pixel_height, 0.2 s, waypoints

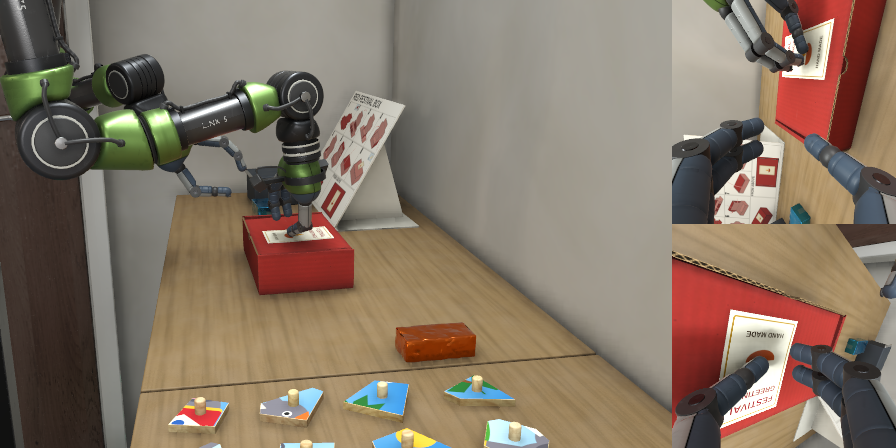R -84 298 1146, -24 78 58, -49 -62 62, 20, tips 0 -23 147, 12 14 146, -12 15 147. L -189 241 1218, 85 51 12, -50 86 -12, 37, tips 0 28 145, 12 -27 147, -12 -26 146. Base. Camera 394, 0 26 97, 100 0 0

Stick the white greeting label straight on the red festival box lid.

R266224087500500502516t500485503i500500500m500500500 L230175156500500499501t500500500i500500500m500500500 B500500500
